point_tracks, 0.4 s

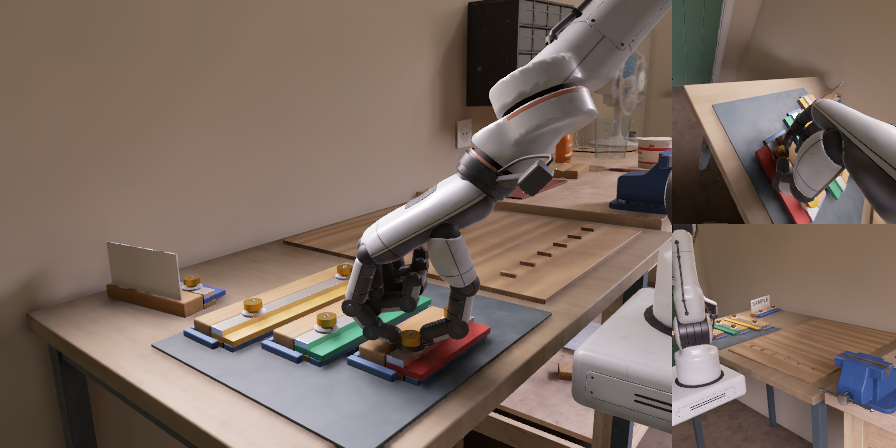R 83 134 633, 5 97 24, -97 -1 23, 7, tips 22 45 155, 27 84 156, 9 63 98, -14 58 88, -31 58 79. Camera 317, -4 -97 -24
0: (406.5, 239.9, 0.604)
1: (420.8, 343.4, 0.630)
2: (396.4, 342.0, 0.636)
3: (0.022, 0.045, 0.155)
4: (0.027, 0.084, 0.156)
5: (0.009, 0.063, 0.098)
6: (-0.014, 0.058, 0.088)
7: (-0.031, 0.058, 0.079)

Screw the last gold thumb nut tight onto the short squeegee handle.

0: (406.1, 239.9, 0.603)
1: (424.1, 343.8, 0.628)
2: (392.3, 342.0, 0.636)
3: (0.022, 0.040, 0.154)
4: (0.028, 0.091, 0.156)
7: (-0.030, 0.058, 0.079)
